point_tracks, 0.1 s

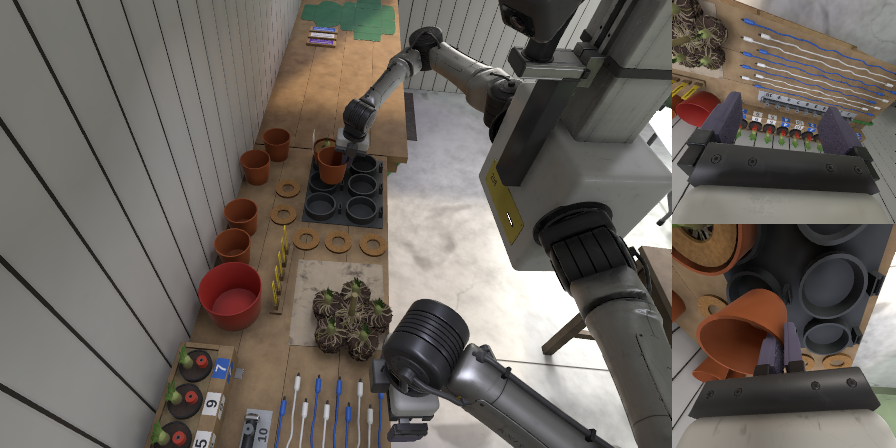R 33 -198 1252, -20 62 76, 98 18 10, 6. L 88 242 564, -6 64 76, 2 76 -64, 94. Base. Camera 956, 6 -65 -76
0: (354.5, 129.5, 1.161)
1: (341.6, 159.3, 1.251)
2: (349.6, 160.9, 1.253)
10: (414.7, 361.5, 0.472)
11: (402.2, 438.3, 0.527)
12: (392.2, 354.3, 0.600)
base: (0.000, 0.000, 0.000)

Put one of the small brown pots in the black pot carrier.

0: (372.1, 124.4, 1.180)
1: (358.3, 154.1, 1.269)
2: (366.1, 155.7, 1.272)
10: (414.7, 361.4, 0.472)
11: (402.2, 438.3, 0.527)
12: (392.2, 354.3, 0.600)
